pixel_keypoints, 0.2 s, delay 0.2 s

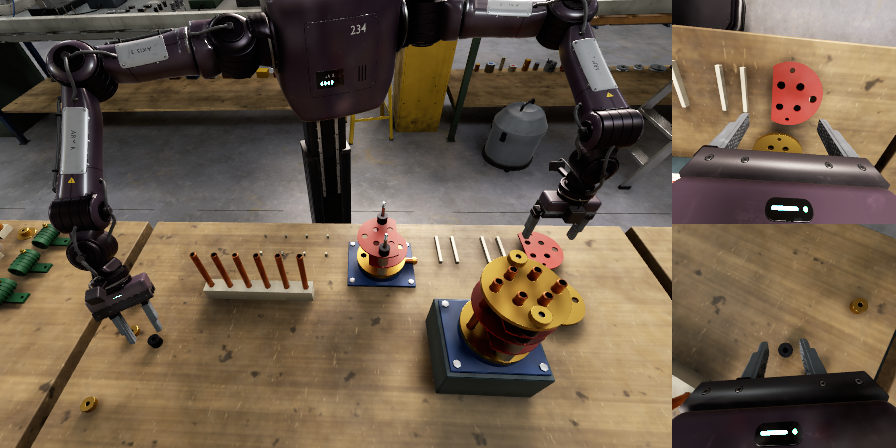R -424 238 711, 28 89 35, -87 39 -30, 44. L 534 24 806, 3 71 70, 100 1 -6, 98. Base. Camera 736, -4 -67 -75

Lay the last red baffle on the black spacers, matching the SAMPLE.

R281592500 L736464535740516531688515532 B500500500
